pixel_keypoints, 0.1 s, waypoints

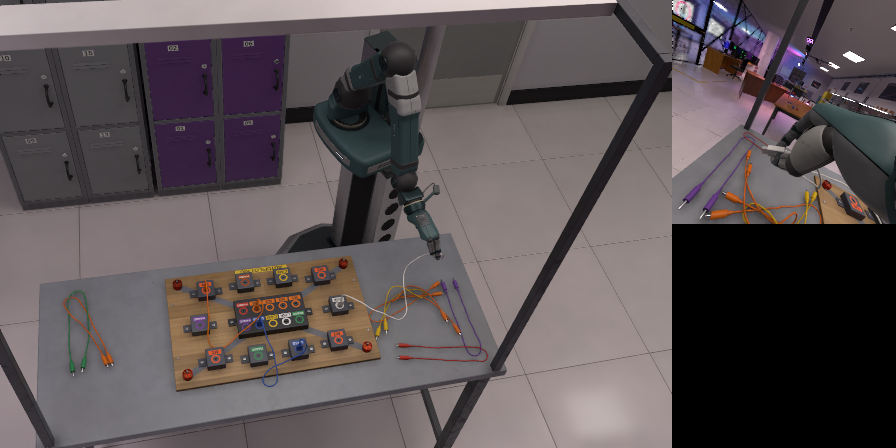R 292 89 2127, 28 81 51, 19 48 -86, 0, tips 15 38 123, 17 58 125, 7 45 62. Base. Camera 1846, 10 -63 -77

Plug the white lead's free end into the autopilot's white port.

R589494501597541500599546500t501509497i500491496m500499501 B500500501
